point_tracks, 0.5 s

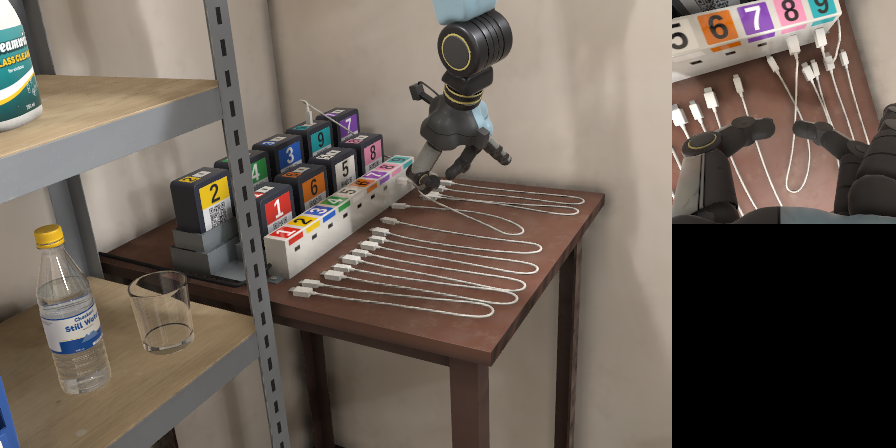R 185 -75 1240, -7 68 73, 79 -41 45, 21, tips 0 -23 158, 30 125 157, 0 21 160, -30 125 157. Base. Camera 484, -9 -92 -37
0: (453.7, 126.1, 1.153)
1: (432.3, 184.4, 1.231)
2: (449.2, 175.5, 1.249)
3: (0.000, -0.023, 0.158)
4: (0.030, 0.125, 0.157)
5: (0.000, 0.021, 0.160)
6: (-0.030, 0.125, 0.157)
base: (0.000, 0.000, 0.000)

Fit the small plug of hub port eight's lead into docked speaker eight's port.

0: (425.4, 133.1, 1.194)
1: (405.4, 189.6, 1.270)
2: (421.4, 180.5, 1.291)
3: (0.000, -0.023, 0.157)
